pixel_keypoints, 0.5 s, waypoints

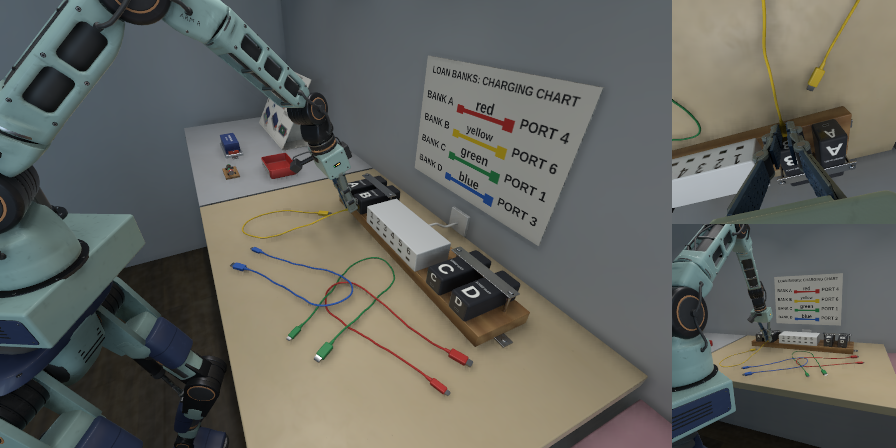R 36 -56 884, 35 68 65, -41 -51 76, 11. Base. Camera 1368, -3 -83 -56

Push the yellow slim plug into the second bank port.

R495416498513469503510465494 B500500500
